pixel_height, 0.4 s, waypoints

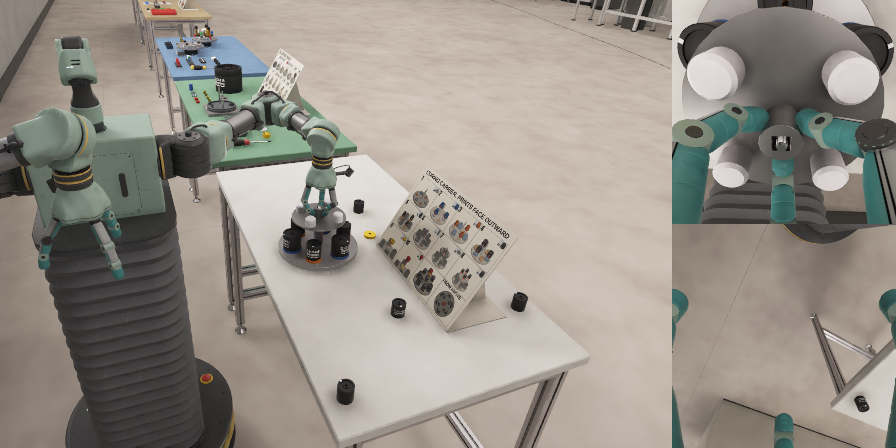R -430 545 755, 0 100 0, 93 0 38, 142, tips 0 -82 147, 71 41 147, -71 41 147. L -12 724 1279, -1 100 2, 81 2 -59, 24, tips 0 18 145, 18 -11 146, -18 -11 145. Base. Camera 866, 3 52 86, 100 -5 0

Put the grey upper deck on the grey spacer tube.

R092253321t500500500 L319214123500500500487t500501500i501500500m499500500 B500500500
